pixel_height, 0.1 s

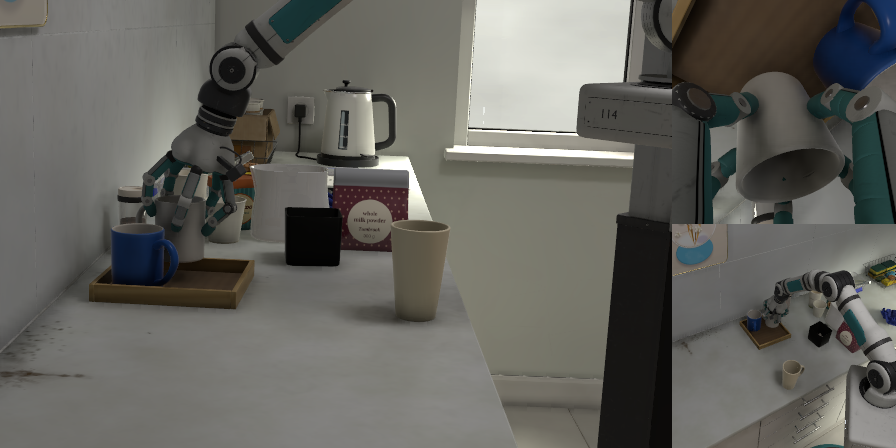R -232 322 1630, -33 94 8, -90 -34 27, 75, tips 0 -47 146, 42 -14 145, 27 37 146, -27 36 146, -41 -14 146. Camera 429, 1 20 98, 100 -4 0

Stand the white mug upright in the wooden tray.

R180227087501500500485t500527490i469510487m480471485r521472486l531511486
